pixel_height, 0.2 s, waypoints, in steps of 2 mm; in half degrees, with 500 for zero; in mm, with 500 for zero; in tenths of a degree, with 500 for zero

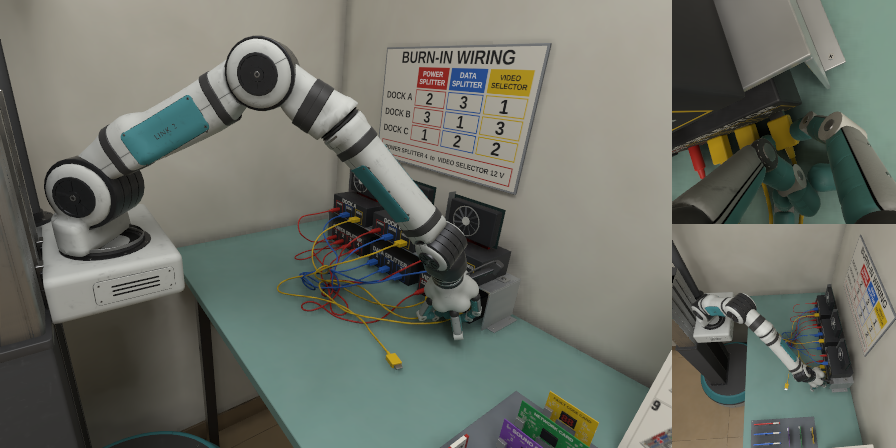R 294 478 722, 37 83 42, -59 56 -58, 39, tips 0 28 99, 14 3 145, 16 22 108, -16 22 108, -17 0 146. Base. Camera 1305, 2 36 93, 100 -6 0

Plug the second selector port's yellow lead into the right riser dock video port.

R456312413502500498499t500499500i487496494m500500500r500500500l516498493 B500500500
